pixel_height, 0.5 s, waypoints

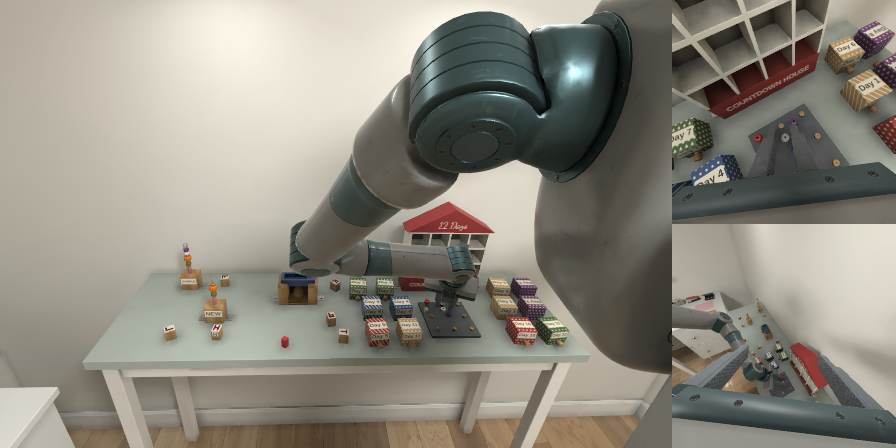R 456 64 752, -69 65 32, 52 13 85, 128. L 341 625 793, 19 84 51, 94 0 -34, 24. Base. Camera 662, 2 43 90, 100 -4 0

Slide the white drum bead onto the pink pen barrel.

R550104598500500500500 L443305027 B500500500
